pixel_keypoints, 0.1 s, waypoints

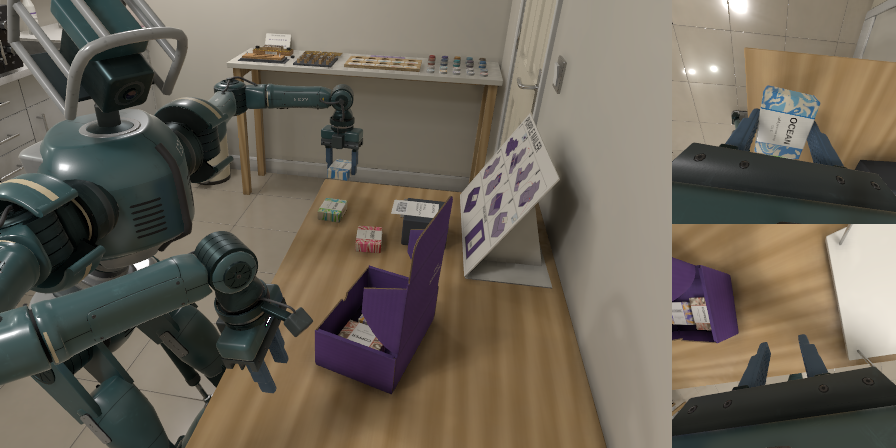R -89 208 755, 20 78 59, -27 63 -73, 40. L 17 -160 1535, 0 87 49, 94 16 -29, 62. Base. Camera 706, 1 -87 -50

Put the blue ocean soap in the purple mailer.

R412631500 L506362475518426476494420475 B500499500
